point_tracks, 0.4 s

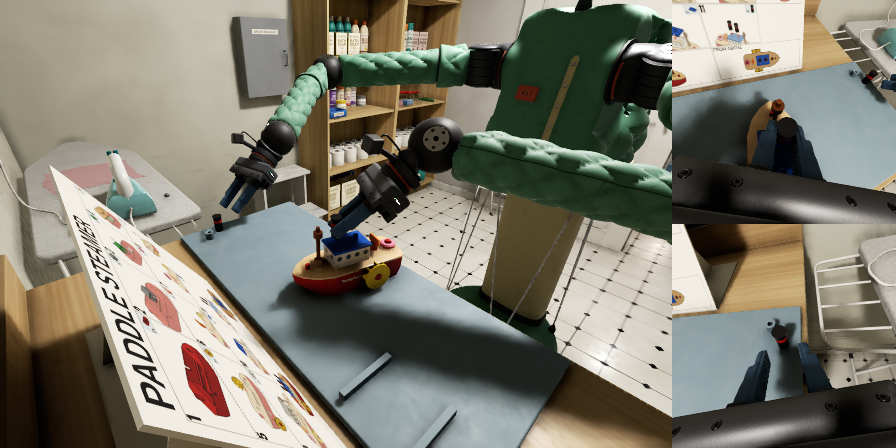R -250 -46 788, -49 83 -27, -79 -30 54, 36. L 3 5 570, -75 62 20, -17 -48 86, 18. Camera 1300, 1 -88 -48
0: (258.2, 164.5, 0.820)
1: (237.8, 206.9, 0.774)
2: (223.3, 200.8, 0.803)
10: (391.3, 180.5, 0.546)
11: (334.7, 220.6, 0.586)
12: (338.5, 231.3, 0.554)

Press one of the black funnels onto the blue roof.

0: (258.7, 165.3, 0.817)
1: (238.2, 208.0, 0.771)
2: (223.7, 201.8, 0.800)
10: (393.0, 181.5, 0.544)
11: (336.9, 224.1, 0.577)
12: (339.0, 229.8, 0.560)
